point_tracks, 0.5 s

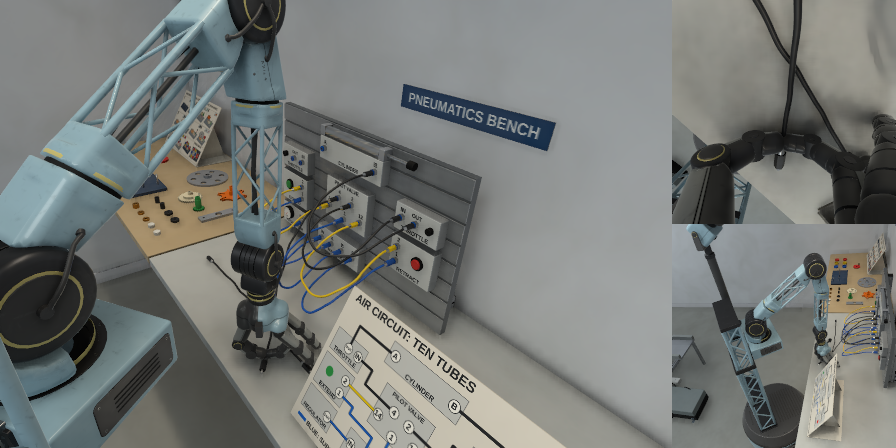R -163 311 992, -1 87 49, 100 0 2, 0, tips 0 -11 158, 30 116 164, 0 7 159, -30 116 164. Base. Camera 769, 5 -87 -49
0: (262.3, 316.0, 0.933)
1: (261.7, 354.9, 0.992)
2: (270.2, 354.8, 0.992)
3: (0.000, -0.011, 0.158)
4: (0.030, 0.116, 0.164)
5: (0.000, 0.007, 0.159)
6: (-0.030, 0.116, 0.164)
base: (0.000, 0.000, 0.000)

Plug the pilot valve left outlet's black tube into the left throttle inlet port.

0: (262.1, 307.4, 0.922)
1: (261.5, 347.2, 0.980)
2: (270.1, 347.2, 0.981)
3: (0.000, 0.005, 0.146)
4: (0.030, 0.100, 0.174)
5: (0.000, -0.018, 0.141)
6: (-0.030, 0.100, 0.174)
